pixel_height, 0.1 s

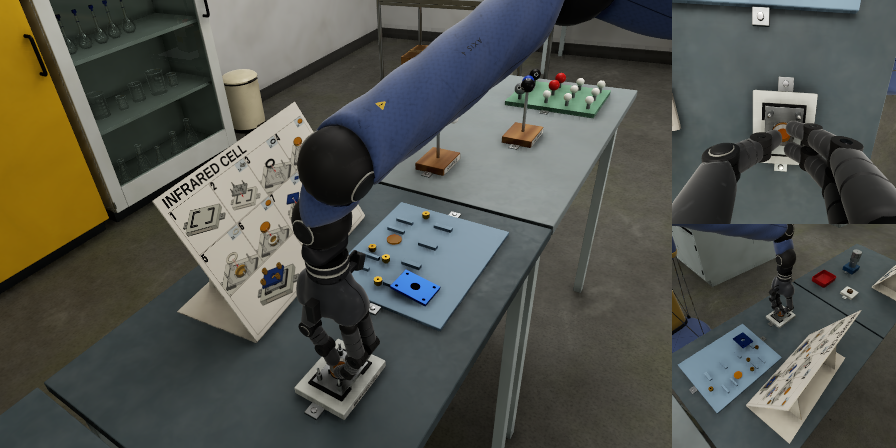R -59 639 560, -1 100 1, 81 2 -58, 3, tips 0 -14 178, 15 12 179, -15 11 179. Camera 684, -6 57 82, 100 10 0

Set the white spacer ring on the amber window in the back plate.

R339357044500500500497t500504498i500498499m500497499
